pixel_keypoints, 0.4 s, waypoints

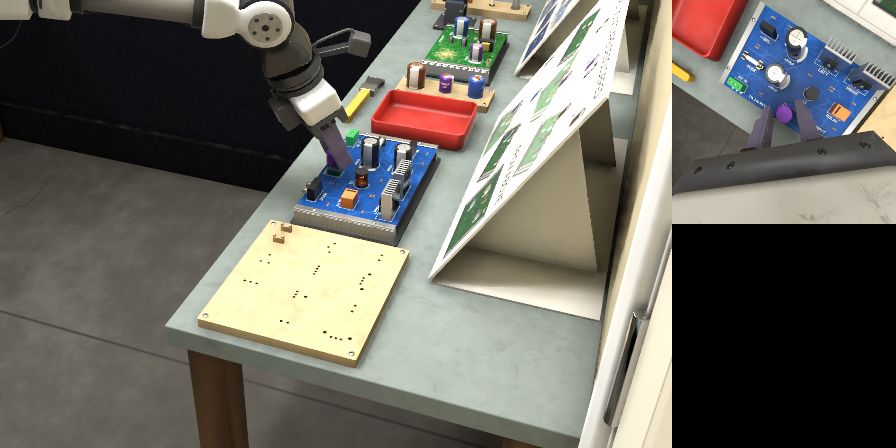R 0 -95 1091, 36 65 67, 42 53 -74, 31. Base. Camera 612, 1 -81 -58

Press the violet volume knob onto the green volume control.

R463265489491360489506384491 B500500500
